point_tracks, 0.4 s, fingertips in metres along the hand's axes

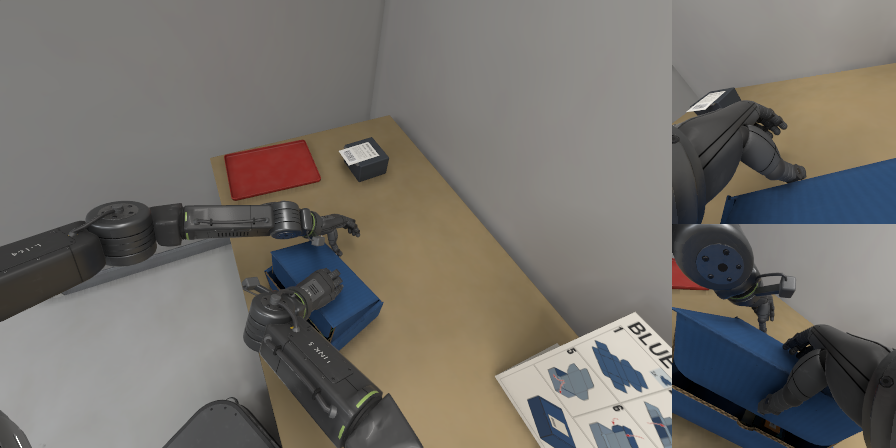R -47 139 656, -6 31 95, 77 -60 24, 77, tips 13 -5 104, 18 84 106, 4 84 105, -10 84 102, -23 83 88. L 30 49 786, 41 69 60, -62 69 -37, 57, tips 13 -5 105, 18 -75 106, 3 -75 106, -11 -76 102, -23 -78 91. Base. Camera 1571, 2 -58 -81
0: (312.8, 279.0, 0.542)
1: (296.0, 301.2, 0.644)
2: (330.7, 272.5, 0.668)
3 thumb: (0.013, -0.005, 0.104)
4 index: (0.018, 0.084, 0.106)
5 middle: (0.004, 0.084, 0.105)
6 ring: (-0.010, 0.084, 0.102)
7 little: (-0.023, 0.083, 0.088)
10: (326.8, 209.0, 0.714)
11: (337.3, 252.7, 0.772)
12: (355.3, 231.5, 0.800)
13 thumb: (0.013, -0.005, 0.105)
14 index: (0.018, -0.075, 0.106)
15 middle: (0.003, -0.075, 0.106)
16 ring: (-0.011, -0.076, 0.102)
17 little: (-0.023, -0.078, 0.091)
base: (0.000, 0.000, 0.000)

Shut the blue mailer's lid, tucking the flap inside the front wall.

0: (303.6, 290.7, 0.549)
1: (297.6, 303.5, 0.661)
2: (325.5, 278.5, 0.670)
3 thumb: (0.012, 0.000, 0.105)
6 ring: (-0.011, 0.084, 0.102)
7 little: (-0.023, 0.084, 0.088)
10: (326.9, 209.1, 0.715)
11: (336.8, 253.4, 0.771)
12: (356.0, 231.0, 0.801)
13 thumb: (0.013, -0.001, 0.104)
15 middle: (0.003, -0.076, 0.106)
